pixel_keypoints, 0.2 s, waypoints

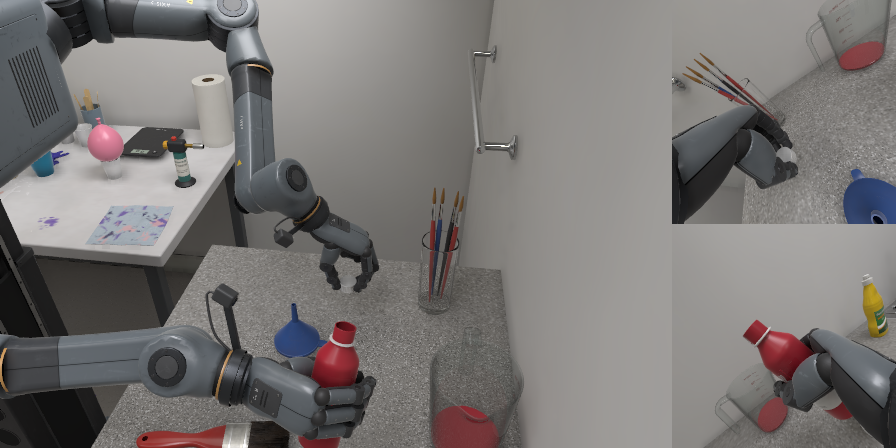R 29 194 654, 83 6 56, 51 35 -79, 1, tips 17 35 121, 24 57 122, 6 47 122, -13 53 120. L 23 103 950, 2 82 57, -100 3 -1, 21, tips 17 -26 124, 25 -62 125, 6 -65 124, -14 -43 56. Camera 711, -3 -82 -57

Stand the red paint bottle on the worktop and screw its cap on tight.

R413738545488698551497707560t503523492i499489497m500499500r500498499 L511502500504585500519584500t503470489i499512496m500517492r500500500
